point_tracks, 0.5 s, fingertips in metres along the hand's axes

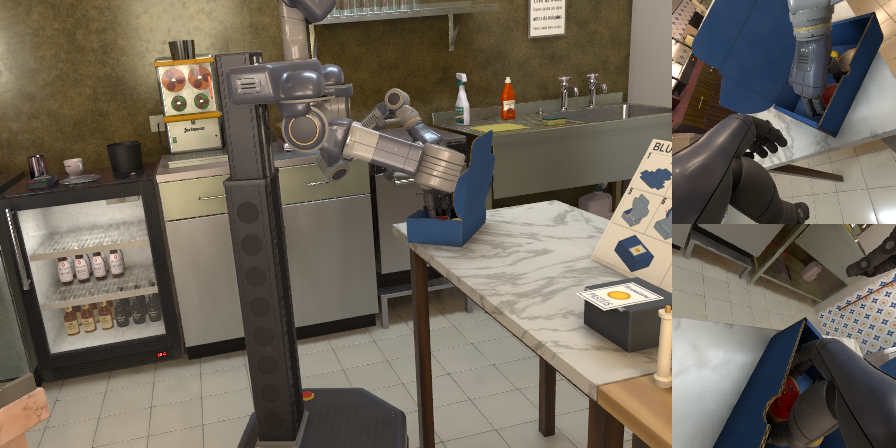R 301 -10 1728, 24 95 19, 47 -28 83, 53, tips 15 10 125, 24 78 126, 6 78 126, -10 40 63, -21 40 57. L 289 -172 1852, 23 90 36, -55 -19 81, 70, tips 15 -4 124, 21 -89 126, 4 -90 125, -13 -90 121, -27 -90 109. Base. Camera 1335, -8 -96 -28
0: (430.7, 179.3, 1.705)
1: (435.2, 223.2, 1.697)
2: (443.5, 216.1, 1.758)
3 thumb: (0.015, 0.010, 0.125)
4 index: (0.024, 0.078, 0.126)
5 middle: (0.006, 0.078, 0.126)
6 ring: (-0.010, 0.040, 0.063)
7 little: (-0.021, 0.040, 0.057)
10: (421.8, 129.9, 1.809)
11: (418.8, 165.6, 1.889)
12: (438.6, 168.9, 1.816)
13 thumb: (0.015, -0.004, 0.124)
14 index: (0.021, -0.089, 0.126)
15 middle: (0.004, -0.090, 0.125)
16 ring: (-0.013, -0.090, 0.121)
17 little: (-0.027, -0.090, 0.109)
base: (0.000, 0.000, 0.000)

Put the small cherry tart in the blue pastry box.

0: (430.8, 179.2, 1.705)
1: (434.5, 223.7, 1.692)
2: (444.3, 215.4, 1.763)
3 thumb: (0.015, 0.004, 0.125)
4 index: (0.024, 0.086, 0.126)
5 middle: (0.006, 0.086, 0.126)
10: (421.8, 129.9, 1.809)
11: (418.9, 165.6, 1.889)
12: (438.7, 168.9, 1.816)
13 thumb: (0.015, -0.005, 0.124)
16 ring: (-0.013, -0.089, 0.121)
